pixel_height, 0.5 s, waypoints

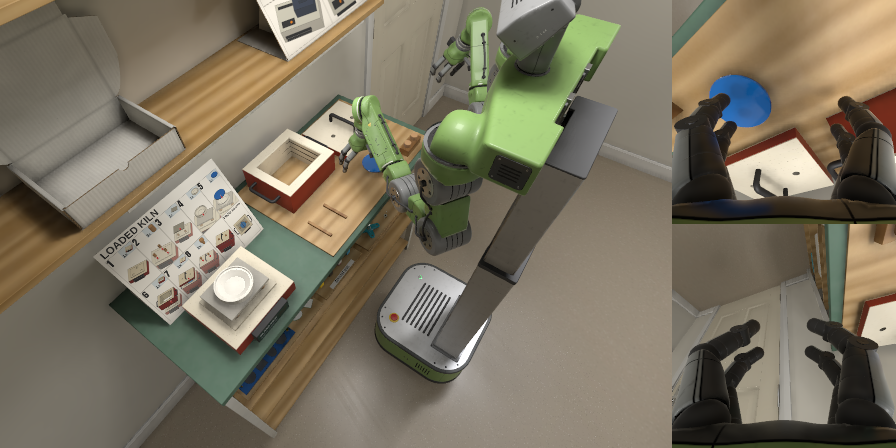R 383 908 1322, -23 93 30, -81 0 -59, 51, tips 18 -34 147, 18 34 147, -18 34 147, -18 -34 147. L 57 1037 995, -5 99 10, -93 -1 -36, 121, tips 19 68 147, 18 -68 147, -18 -67 147, -18 68 147. Base. Camera 1116, -3 82 57, 100 3 0

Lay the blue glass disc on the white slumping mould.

R442072208500500500501t500500500i500500500m500500500r500500500 L375156052489513495499t500500500i500500500m500500500r500501500 B500500500
